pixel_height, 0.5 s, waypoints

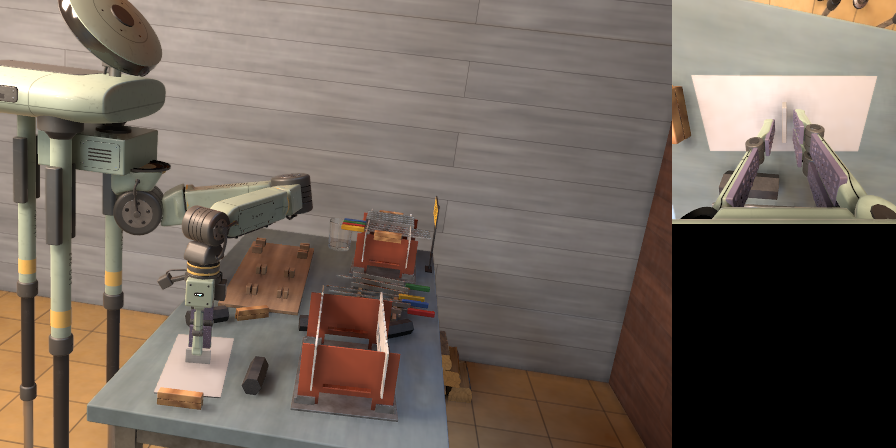R -210 612 1239, 0 100 0, -5 0 100, 23. Base. Camera 659, 3 26 96, 99 -11 0

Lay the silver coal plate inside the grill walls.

R197351028501496500477 B500500500
